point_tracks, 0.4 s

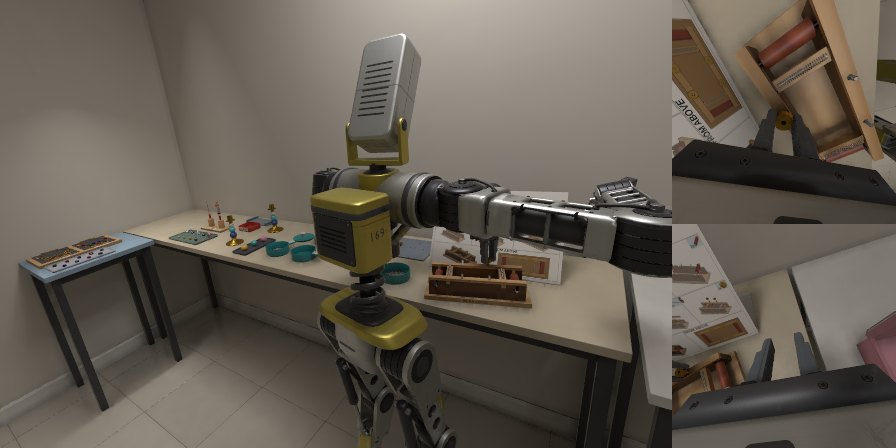R 686 37 865, 52 45 72, 77 11 -63, 29. L 484 109 1097, 11 95 30, -91 22 -36, 22. Base. Camera 592, -11 -95 -31
0: (611.5, 215.5, 0.779)
1: (596.6, 236.5, 0.881)
2: (621.3, 239.2, 0.850)
10: (488.4, 221.6, 1.060)
11: (482.5, 259.1, 1.089)
12: (492.4, 255.7, 1.105)
base: (0.000, 0.000, 0.000)

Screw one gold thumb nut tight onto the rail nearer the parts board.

10: (488.1, 223.9, 1.064)
11: (484.8, 260.4, 1.096)
12: (489.6, 258.7, 1.104)
